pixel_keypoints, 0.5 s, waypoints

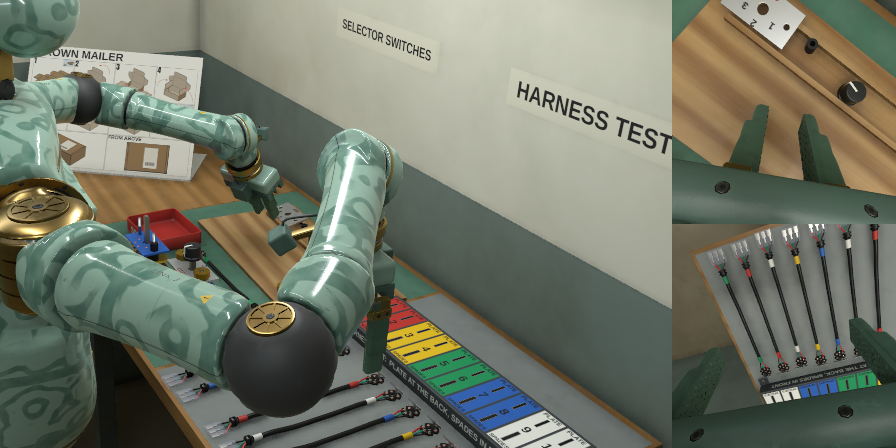R 12 131 996, -6 91 42, -48 -39 78, 110. L -140 -29 1685, 23 62 75, 82 29 -49, 28. Base. Camera 764, 6 -91 -41

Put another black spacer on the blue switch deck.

R517529500 L436419557467488541456476547 B500500500
